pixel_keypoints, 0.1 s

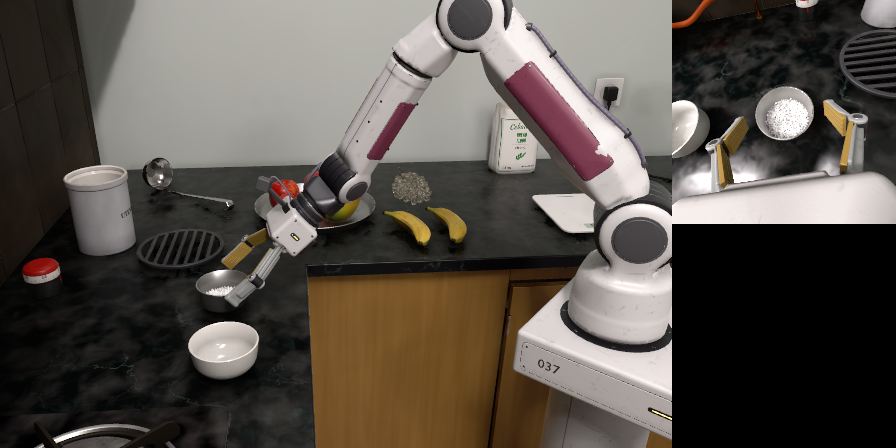R -190 101 1086, -74 66 12, -21 -40 89, 125. Camera 582, 0 -91 -41

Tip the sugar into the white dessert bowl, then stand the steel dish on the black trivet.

R434532505388625511385570500
